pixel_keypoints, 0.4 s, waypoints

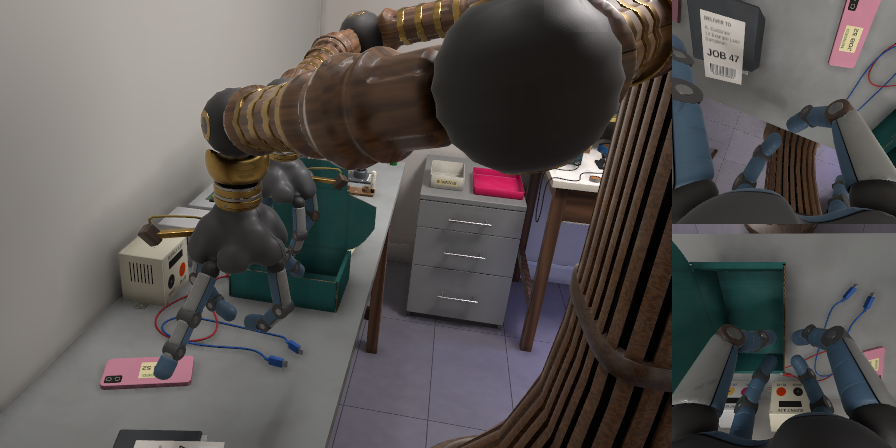R -106 39 1165, -5 91 42, -83 19 -52, 38, tips 0 -29 179, 29 0 179, 0 29 179, -29 0 179. L -132 136 818, -5 91 42, -87 -25 43, 17, tips 0 19 163, 145 0 159, 0 -18 163, -145 0 159. Base. Camera 1465, 5 -91 -42

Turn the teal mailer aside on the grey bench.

R447507534457582530435592534t500500500i500500500m500500500r500500500 L403530500393637501416652499t500500500i502500499m500500499r498500499 B500500500
